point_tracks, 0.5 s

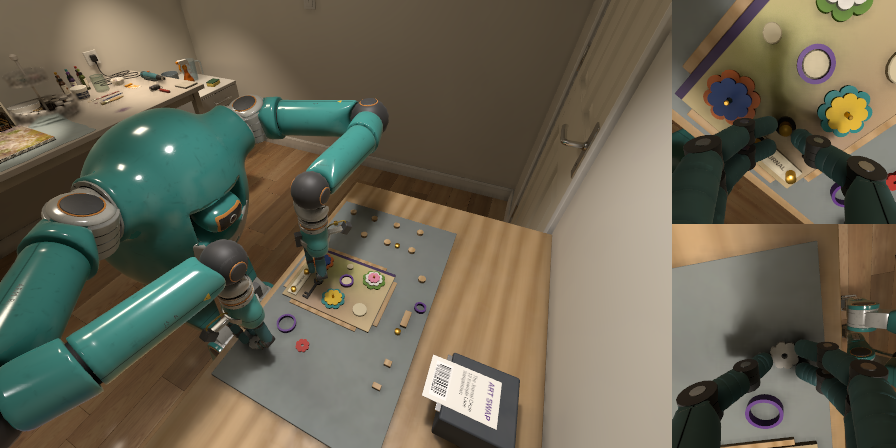R -167 234 660, 3 74 67, -83 -36 43, 19, tips 0 -19 146, 12 17 147, -12 18 147. L -42 111 759, 2 74 67, 30 64 -71, 12, tips 0 15 145, 12 -14 146, -12 -14 146. Base. Camera 641, -3 -74 -67
0: (240.0, 303.6, 0.579)
1: (260.5, 342.2, 0.651)
2: (246.7, 332.5, 0.668)
3: (0.000, -0.019, 0.146)
4: (0.012, 0.017, 0.147)
5: (-0.012, 0.018, 0.147)
10: (313.5, 233.7, 0.679)
11: (318.7, 275.4, 0.748)
12: (315.3, 265.4, 0.771)
13: (0.000, 0.015, 0.145)
14: (0.012, -0.014, 0.146)
15: (-0.012, -0.014, 0.146)
base: (0.000, 0.000, 0.000)

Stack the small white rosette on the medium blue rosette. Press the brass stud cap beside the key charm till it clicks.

0: (240.4, 304.6, 0.582)
1: (259.4, 342.0, 0.655)
2: (248.5, 334.3, 0.669)
3: (0.000, -0.014, 0.146)
4: (0.012, 0.011, 0.147)
5: (-0.012, 0.014, 0.146)
10: (311.6, 231.9, 0.695)
11: (316.9, 273.1, 0.764)
12: (313.5, 263.0, 0.787)
13: (0.000, 0.016, 0.145)
